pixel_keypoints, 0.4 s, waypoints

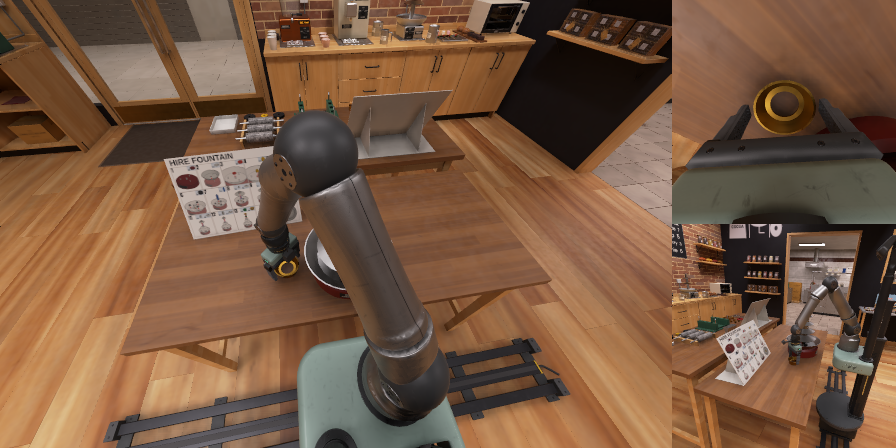R -170 140 762, 0 64 77, 58 -63 52, 99. Base. Camera 710, 0 -64 -77

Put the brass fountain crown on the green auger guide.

R443532508438580508462544507 B500500500
